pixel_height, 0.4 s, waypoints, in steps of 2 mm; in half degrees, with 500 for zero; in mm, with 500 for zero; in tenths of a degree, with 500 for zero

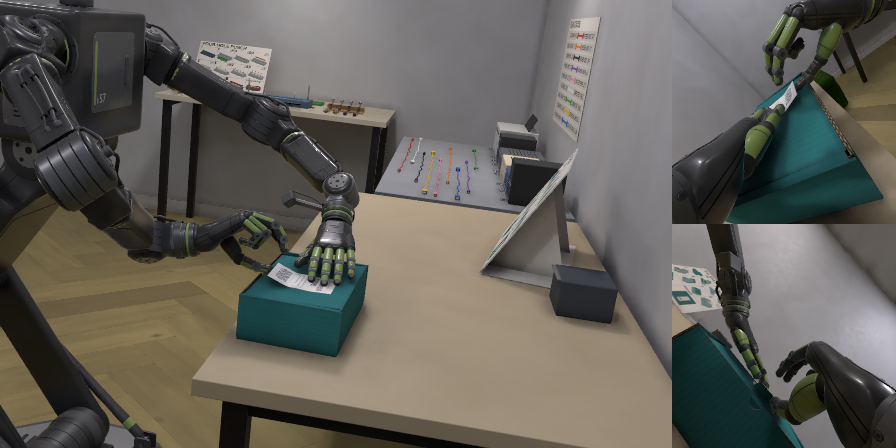R -62 418 1306, 88 46 -14, 48 -84 24, 29, tips 15 22 124, 24 66 125, 7 66 126, -10 41 65, -21 39 59. L 24 498 1373, -2 95 -30, 6 30 95, 29, tips 56 -104 74, 28 -142 97, 4 -154 101, -18 -144 98, -40 -123 85. Base. Camera 1293, 3 26 97, 99 -11 0

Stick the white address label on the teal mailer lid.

R270254437500500500494t500506500i500501500r500500501l500500500 L318292395503500500485t500500500i499502503m499505505r500502502l500500500 B500500500
